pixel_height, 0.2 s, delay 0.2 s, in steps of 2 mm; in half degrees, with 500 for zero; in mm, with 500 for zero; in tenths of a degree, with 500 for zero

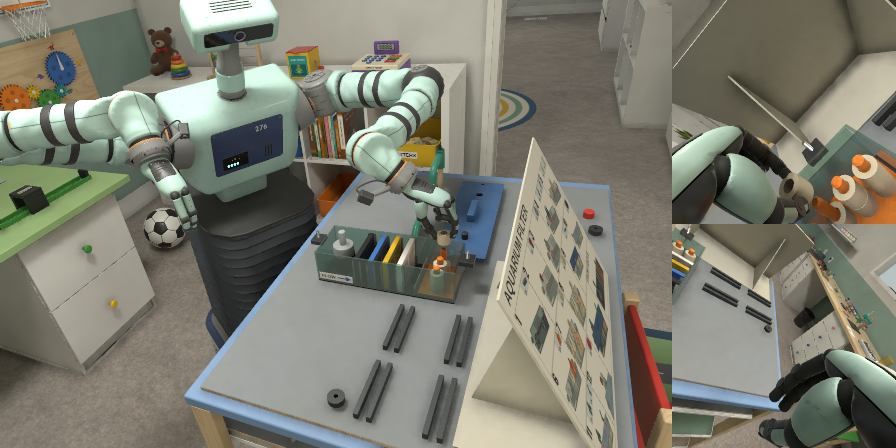R -309 402 711, 1 100 0, 55 0 -84, 17, tips 12 24 105, 20 54 105, 5 55 106. L 143 500 740, 22 97 -9, -89 23 38, 10, tips 13 -23 104, 13 -55 105, 5 -37 53. Base. Camera 1364, -6 52 85, 99 11 0

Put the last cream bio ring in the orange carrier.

R185220481500500500501t500501500m500499500 L442240424501499504490t501491498i501508498m500500500 B500500500
